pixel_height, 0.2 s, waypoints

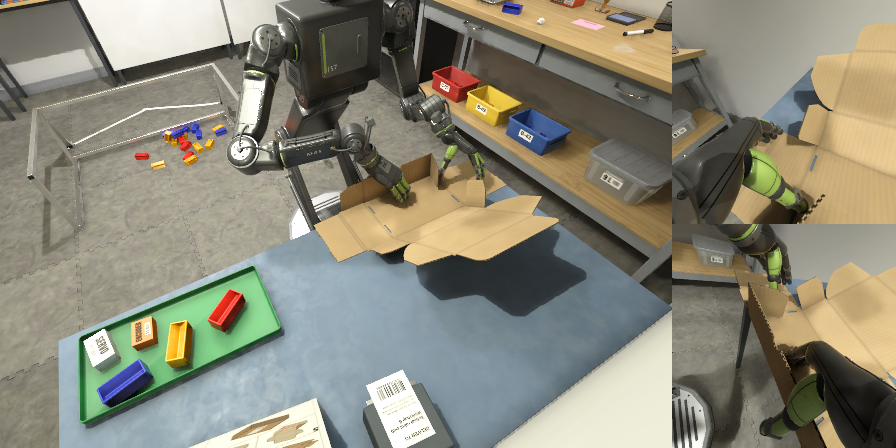R 123 736 805, -1 98 21, 94 8 -33, 96, tips 16 -8 123, 21 105 124, 4 107 125, -12 107 122, -28 104 102. L 344 715 822, -8 85 -52, -96 6 26, 96, tips 15 10 124, 21 -106 124, 4 -106 125, -12 -107 121, -28 -103 103. Base. Camera 760, -3 74 67, 100 4 0

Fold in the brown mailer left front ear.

R384189016502500504500t500500500i500500500m498494502r500500500l500500500 L449177044508500500500t501501500i500499500m501500500r500500500l500498499 B500500500
